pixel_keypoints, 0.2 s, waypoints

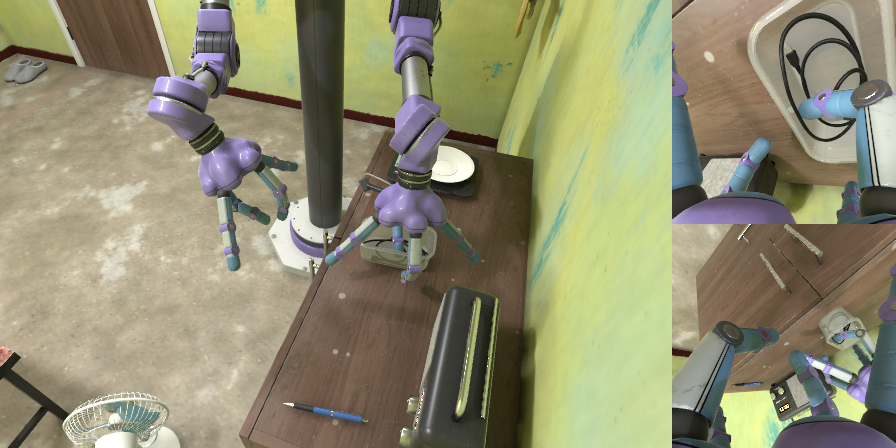R -130 -18 854, 52 69 51, 81 -19 -56, 25, tips 0 -22 179, 143 0 160, 0 22 179, -146 0 157. L 133 83 848, -3 87 50, -6 -50 86, 54, tips 0 36 167, 145 0 159, 0 -38 168, -146 0 157. Camera 720, 0 -69 -73

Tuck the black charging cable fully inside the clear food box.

R398419500427490502444482498t500500500i503500497m500500500r500500500 L572480501562544498569574504t500499499i502500498m500500500r501500501
